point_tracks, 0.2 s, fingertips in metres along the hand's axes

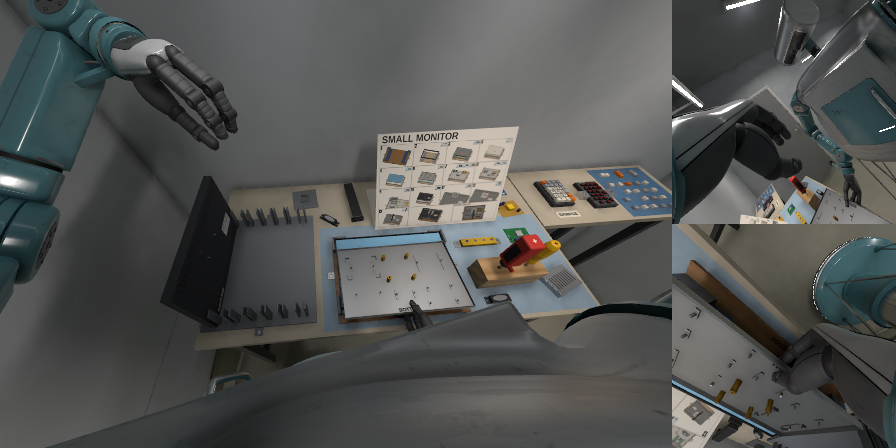R 211 229 654, -13 -66 74, -7 75 65, 0, tips 15 40 123, 21 50 125, 4 53 124. L -157 -117 305, 57 70 43, -66 8 74, 34, tips 15 -22 124, 21 -72 125, 4 -71 125. Base. Head -16 54. Camera 714, 0 -58 -81
0: (429.3, 350.9, 0.564)
1: (411.9, 303.3, 0.647)
2: (409.9, 307.0, 0.660)
3 thumb: (0.015, 0.040, 0.123)
4 index: (0.021, 0.050, 0.125)
5 middle: (0.004, 0.053, 0.124)
10: (125.9, 36.2, 0.253)
11: (208.5, 139.8, 0.325)
12: (220.1, 124.6, 0.285)
13 thumb: (0.015, -0.022, 0.124)
14 index: (0.021, -0.072, 0.125)
15 middle: (0.004, -0.071, 0.125)
base: (0.000, 0.000, 0.000)
head: (-0.272, 0.951)

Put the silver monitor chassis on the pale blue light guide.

0: (428.4, 349.1, 0.561)
1: (410.6, 304.5, 0.655)
2: (409.0, 309.1, 0.667)
3 thumb: (0.022, 0.070, 0.108)
4 index: (0.018, 0.024, 0.110)
5 middle: (0.005, 0.041, 0.118)
10: (125.8, 36.2, 0.253)
11: (208.4, 139.8, 0.325)
12: (220.1, 124.6, 0.285)
15 middle: (0.004, -0.072, 0.125)
